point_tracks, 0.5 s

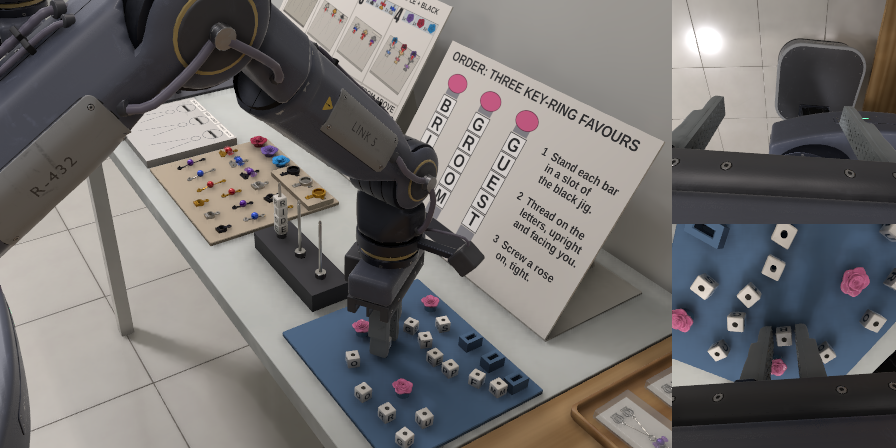R 55 130 868, 0 83 56, -42 50 -75, 20. L -342 -130 880, 0 83 56, 42 51 -75, 110. Base. Camera 615, 0 -83 -56
0: (387.6, 251.4, 0.801)
1: (389.9, 325.6, 0.883)
2: (376.8, 347.4, 0.853)
10: (16.7, 8.9, 0.813)
11: (48.2, 134.5, 0.831)
12: (33.4, 90.0, 0.928)
base: (0.000, 0.000, 0.000)

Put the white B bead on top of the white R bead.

0: (387.1, 251.4, 0.802)
1: (387.7, 329.0, 0.879)
2: (378.8, 343.8, 0.858)
10: (16.6, 8.9, 0.812)
11: (48.2, 134.5, 0.831)
12: (33.4, 90.0, 0.928)
